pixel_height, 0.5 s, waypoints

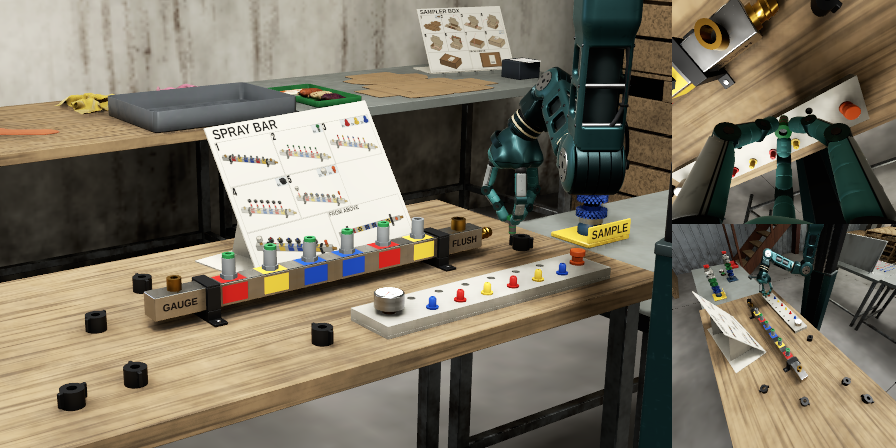R 322 531 1864, 1 100 0, 90 0 -44, 15, tips 0 -16 152, 13 8 152, -14 8 152. Base. Camera 647, 0 28 96, 100 0 0

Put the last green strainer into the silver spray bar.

R444195144500500500485t500507497i491495495m508495496 B500500500
